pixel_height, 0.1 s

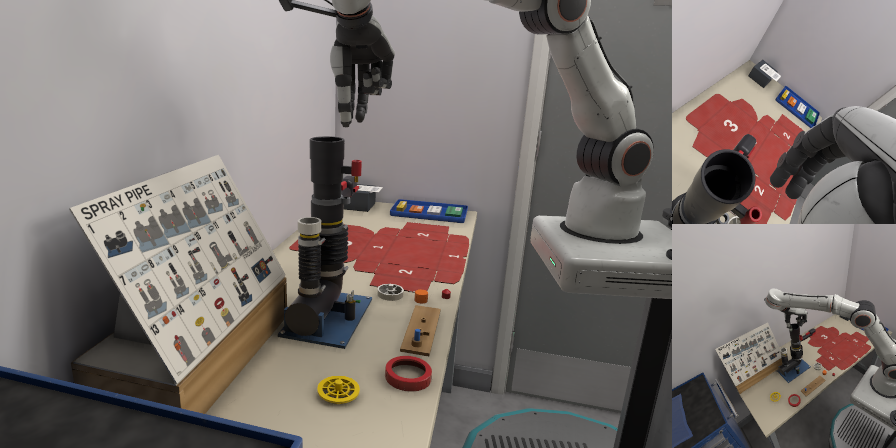R 31 127 1083, 0 100 1, 25 -1 97, 53, tips 21 28 177, 34 102 178, 9 102 178, -14 57 94, -30 56 84. Base. Camera 586, 0 32 95, 100 -1 0

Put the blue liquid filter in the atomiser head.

R365136416502500498481t500509500i500488500m500487500r500500500l500500500 B500500500
